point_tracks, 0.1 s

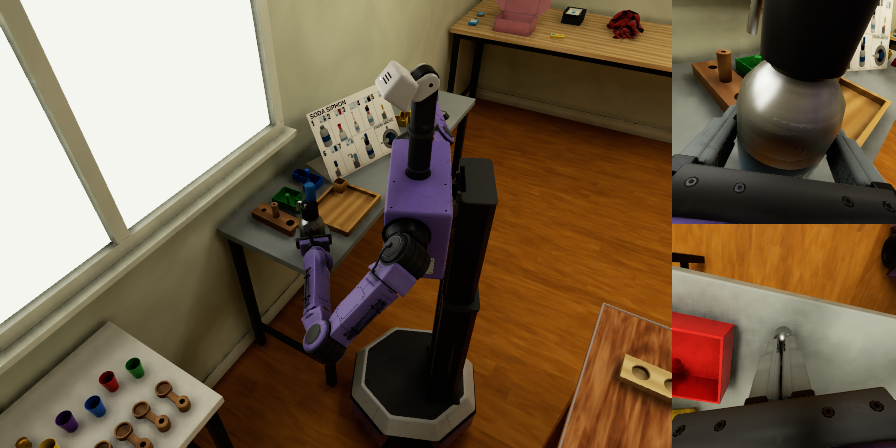R 395 -382 2180, 4 73 68, -18 67 -72, 6. L -83 26 1677, -13 -45 88, 99 -13 7, 88. Base. Camera 1253, -5 -73 -68
0: (424.6, 115.1, 2.098)
1: (422.5, 137.1, 2.189)
2: (422.2, 140.2, 2.170)
10: (314.2, 247.7, 1.572)
11: (326.5, 228.4, 1.681)
12: (295.7, 232.6, 1.673)
base: (0.000, 0.000, 0.000)

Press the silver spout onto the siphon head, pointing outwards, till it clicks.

0: (425.1, 109.6, 2.080)
1: (422.9, 132.3, 2.169)
2: (422.7, 134.8, 2.154)
10: (314.2, 247.7, 1.572)
11: (325.4, 228.6, 1.681)
12: (296.8, 232.4, 1.674)
